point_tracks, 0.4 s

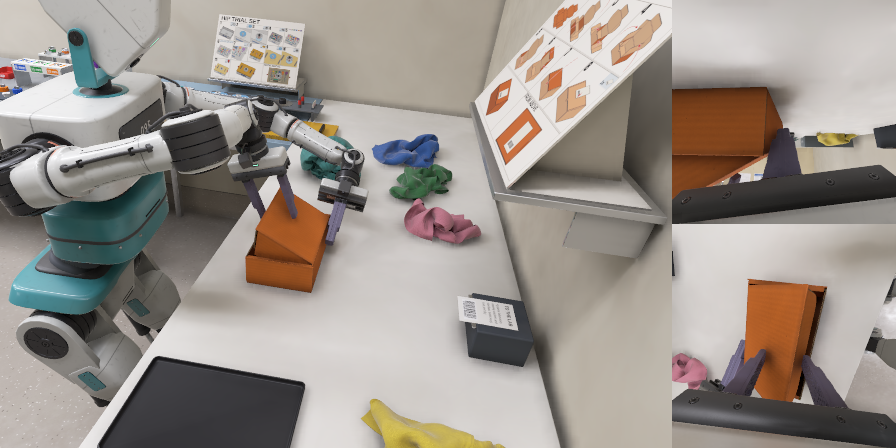R -140 -24 1108, 24 79 56, -96 12 25, 67. L -15 39 1153, -24 83 -51, 96 26 -2, 0. Base. Camera 695, 8 -85 -53
0: (261.3, 171.1, 1.040)
1: (294.3, 211.0, 1.097)
2: (261.3, 215.4, 1.118)
10: (340.2, 200.4, 1.215)
11: (333.1, 239.2, 1.153)
12: (325.5, 237.1, 1.154)
base: (0.000, 0.000, 0.000)

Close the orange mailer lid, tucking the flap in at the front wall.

0: (264.7, 177.6, 1.047)
1: (291.2, 219.4, 1.110)
2: (257.9, 219.5, 1.126)
10: (340.2, 200.5, 1.215)
11: (333.1, 239.3, 1.153)
12: (325.6, 237.3, 1.154)
